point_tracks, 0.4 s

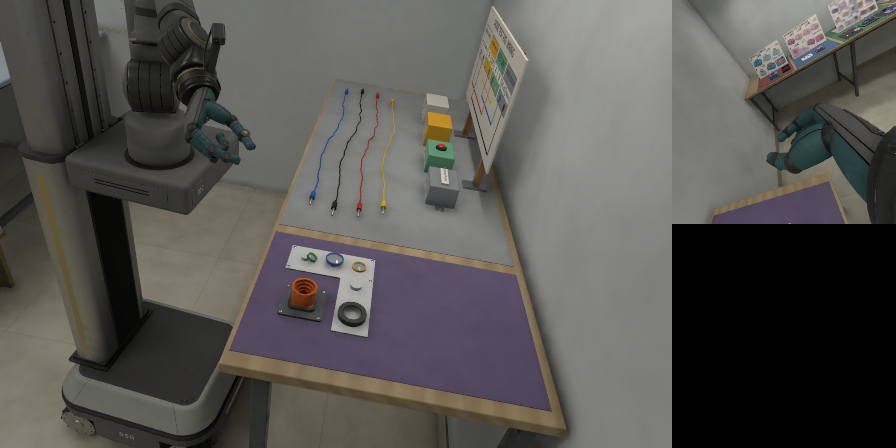R -134 -102 681, 81 59 -4, -51 66 -55, 10, tips 13 23 104, 13 56 105, 5 37 62. Base. Camera 701, 13 -80 -58
0: (171.3, 100.0, 0.685)
1: (246.0, 143.7, 0.689)
2: (232.5, 156.2, 0.672)
3: (0.013, 0.023, 0.104)
4: (0.013, 0.056, 0.105)
5: (0.005, 0.037, 0.062)
base: (0.000, 0.000, 0.000)

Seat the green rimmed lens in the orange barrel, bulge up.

0: (252.9, 161.4, 0.793)
1: (308.0, 201.2, 0.850)
2: (302.2, 213.7, 0.832)
3: (0.012, 0.023, 0.104)
